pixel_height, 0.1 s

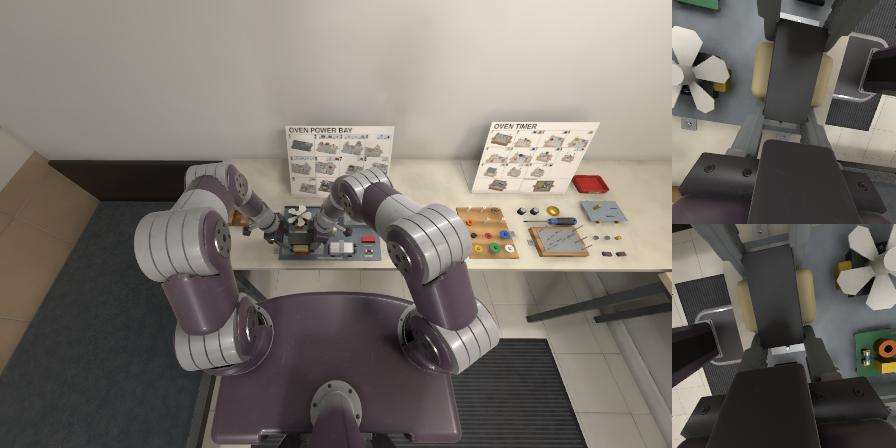R -82 837 407, -33 95 0, 0 0 100, 46. L -179 837 408, 29 96 0, 0 0 -100, 46. Base. Camera 909, 0 87 50, 100 0 0

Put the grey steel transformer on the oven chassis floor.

R313239074500499499490 L287239073501499500490 B500500500
